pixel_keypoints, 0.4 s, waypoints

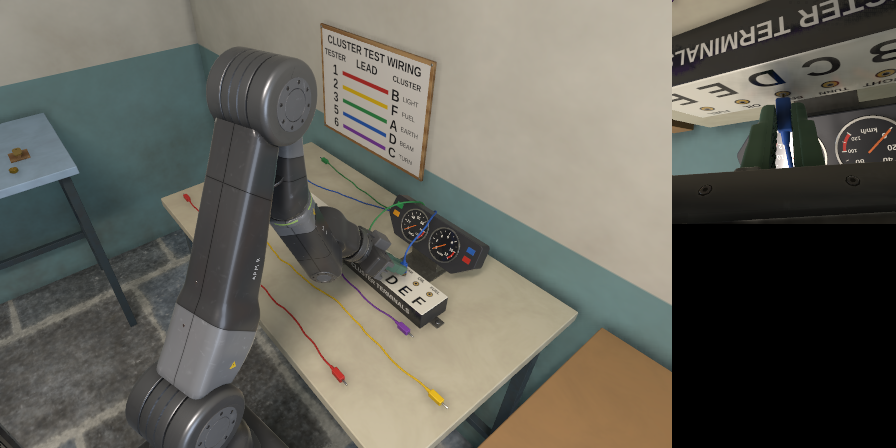R 137 92 987, 71 36 60, -34 -58 74, 11. Base. Camera 761, -2 -78 -62

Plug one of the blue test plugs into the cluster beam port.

R524543508563574511558563505 B500500500
